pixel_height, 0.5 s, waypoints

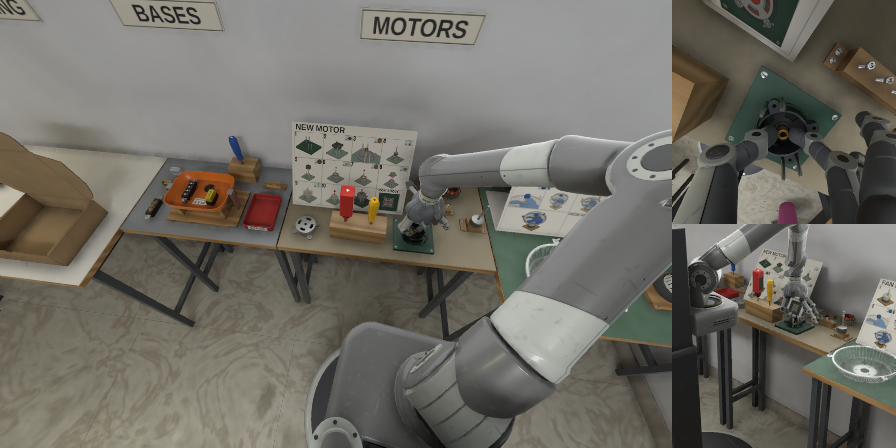R 275 763 487, 4 100 1, 93 -4 35, 14, tips 0 -21 176, 30 100 173, 0 16 178, -30 105 172. Base. Camera 808, 0 83 56, 100 0 0

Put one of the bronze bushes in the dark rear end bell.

R418222087500500500501t500500500i500502499m500500500r500499501
